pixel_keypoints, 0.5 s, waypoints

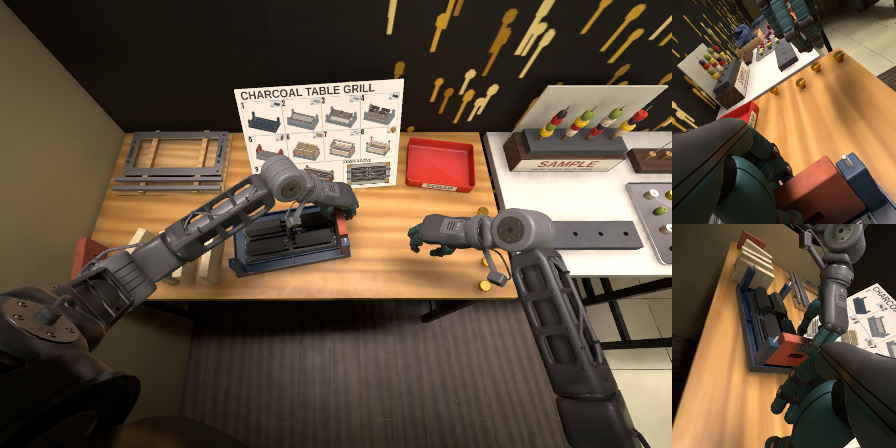R 203 56 699, 0 38 92, -90 -40 17, 20, tips 15 29 124, 24 65 125, 6 64 125, -10 40 66. L 9 -22 791, 4 38 92, -98 19 -4, 17, tips 16 -31 124, 24 -63 125, 7 -63 125, -10 -43 56. Base. Head 35 66. Camera 825, 0 -40 -91

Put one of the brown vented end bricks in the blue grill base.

R606506500596540501581531499t500500500i500500500m499500500r500500500 L502456516499489514507486513t502481493i499509497m499510496r500500500 B500500500
